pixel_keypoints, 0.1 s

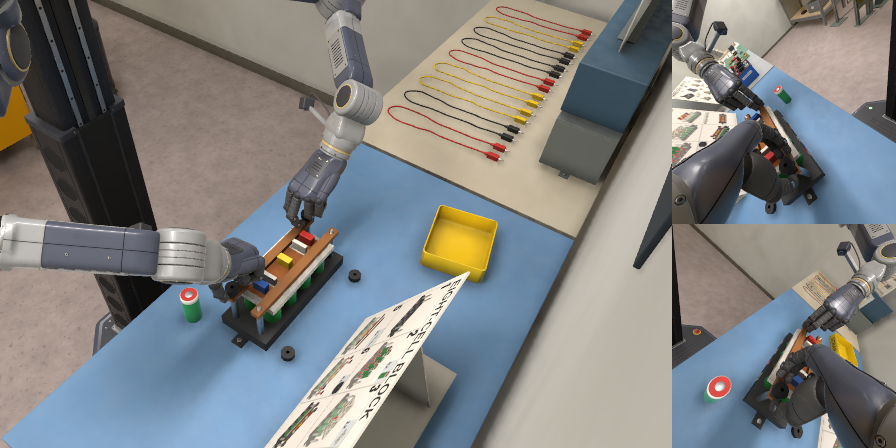R -178 107 949, -6 68 73, 47 -63 63, 31, tips 15 24 125, 24 70 126, 7 70 126, -10 41 66, -21 39 59. L -57 -22 1077, -5 68 73, 67 -52 53, 31, tips 15 -24 124, 23 -70 126, 6 -70 125, -10 -40 66, -22 -39 59. Base. Camera 889, 5 -68 -73

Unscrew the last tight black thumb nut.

R390521499383603502411578497t500500500i500500500m500500500r500500500l500500500 L470413500483475497457489503t500500500i500500500m500500500r500500500l500500500 B500500500
